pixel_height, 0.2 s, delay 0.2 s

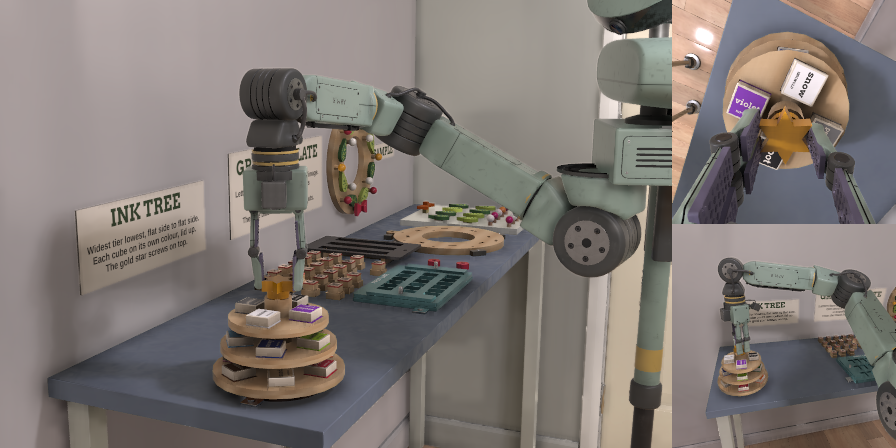R -80 292 1121, 1 100 -1, -100 1 0, 39. Camera 450, 0 19 98, 100 0 0

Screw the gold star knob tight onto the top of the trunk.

R278273158500507500479
